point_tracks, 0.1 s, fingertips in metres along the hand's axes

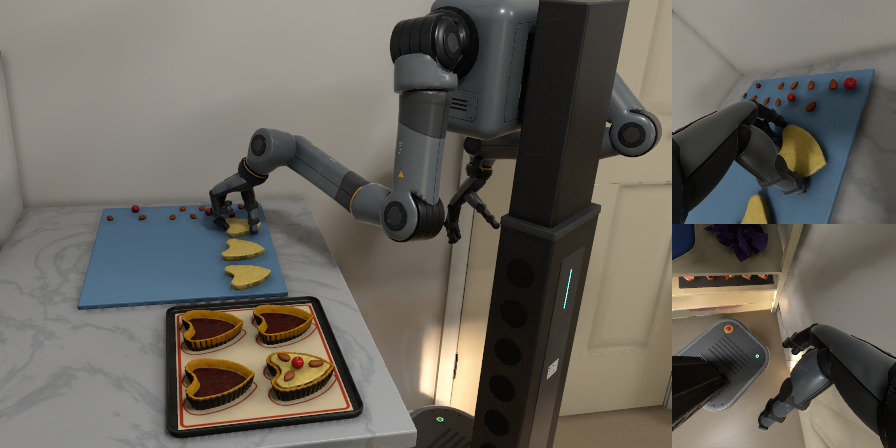R 340 18 1697, 34 94 -3, -77 30 56, 96, tips 17 -13 122, 29 106 123, 6 107 125, -18 107 121. L -225 -1 1514, -3 93 38, 91 18 -37, 64, tips 17 2 124, 28 -98 126, 6 -59 125, -13 -41 60. Base. Camera 1432, 4 -92 -38
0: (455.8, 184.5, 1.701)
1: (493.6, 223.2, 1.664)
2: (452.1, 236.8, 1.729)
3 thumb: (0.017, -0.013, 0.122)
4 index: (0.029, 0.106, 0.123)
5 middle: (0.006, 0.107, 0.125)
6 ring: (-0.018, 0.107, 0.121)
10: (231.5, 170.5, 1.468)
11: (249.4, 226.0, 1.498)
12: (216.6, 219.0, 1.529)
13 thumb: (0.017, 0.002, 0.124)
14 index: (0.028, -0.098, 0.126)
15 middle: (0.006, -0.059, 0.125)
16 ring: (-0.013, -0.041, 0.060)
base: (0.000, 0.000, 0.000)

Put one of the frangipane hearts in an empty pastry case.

10: (231.5, 170.4, 1.468)
11: (246.5, 225.2, 1.501)
12: (219.5, 219.5, 1.527)
13 thumb: (0.017, -0.002, 0.125)
14 index: (0.029, -0.099, 0.125)
15 middle: (0.006, -0.055, 0.123)
16 ring: (-0.013, -0.042, 0.060)
